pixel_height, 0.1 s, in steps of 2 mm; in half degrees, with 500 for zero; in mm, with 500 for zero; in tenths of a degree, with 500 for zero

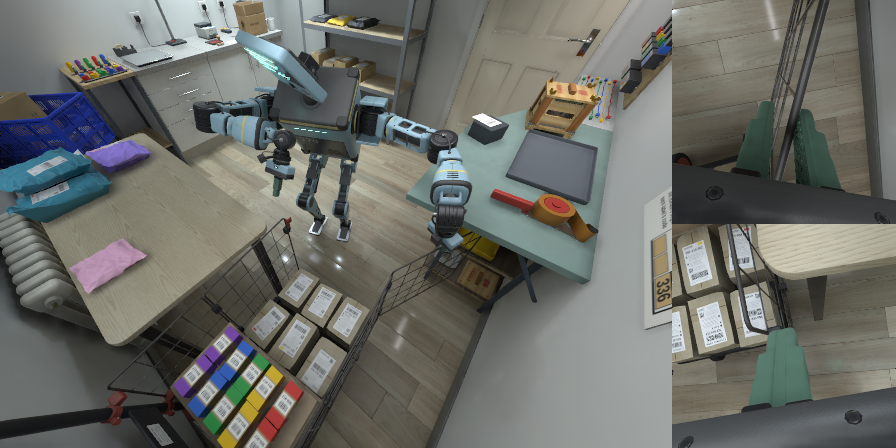R -251 649 698, -26 84 -47, -83 5 56, 0. L 377 735 493, 23 97 12, 47 0 -88, 17. Base. Camera 1490, -1 77 64, 100 2 0

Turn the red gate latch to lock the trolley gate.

R275192420500501500501 L433239378499481503499 B500500500
